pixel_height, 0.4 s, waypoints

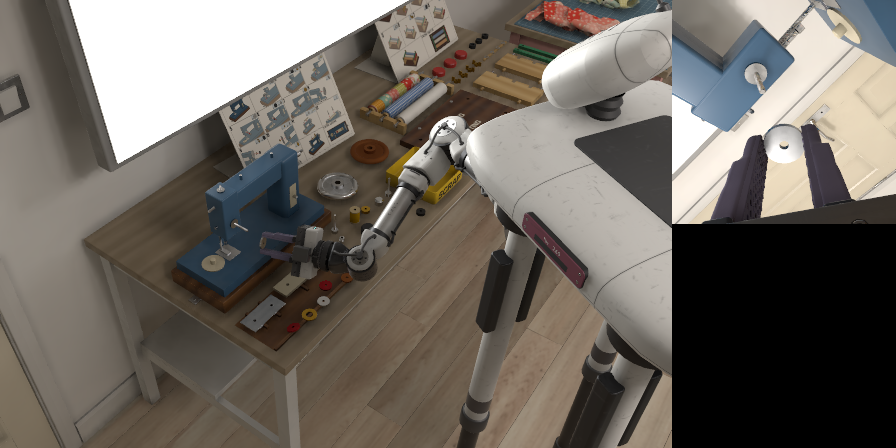R -152 1087 1155, -95 3 31, -15 83 -53, 27. Base. Camera 1266, 0 66 75, 100 0 0

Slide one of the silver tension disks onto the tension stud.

R259238176507537500495
